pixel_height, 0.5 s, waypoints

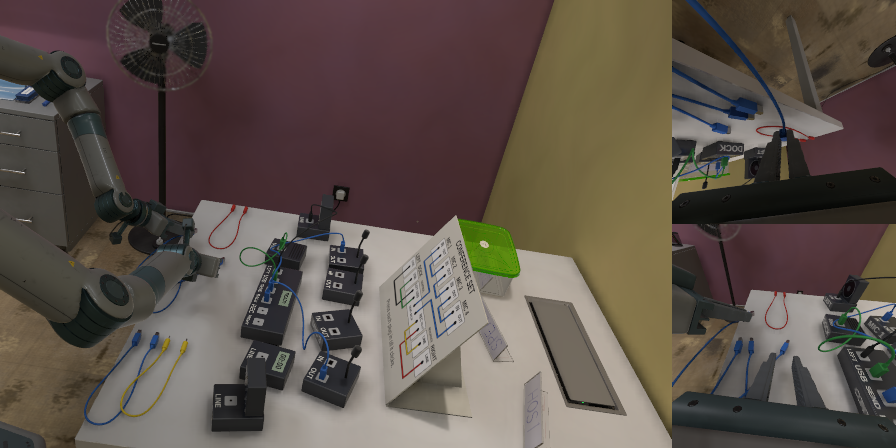R -198 894 1227, 15 57 81, 98 0 -19, 30. L -286 900 1373, 56 58 60, -73 0 68, 11. Base. Camera 949, 8 51 86, 99 -15 0

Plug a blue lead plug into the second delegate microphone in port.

R213258049500500500500 L187231049500500500490 B500500500
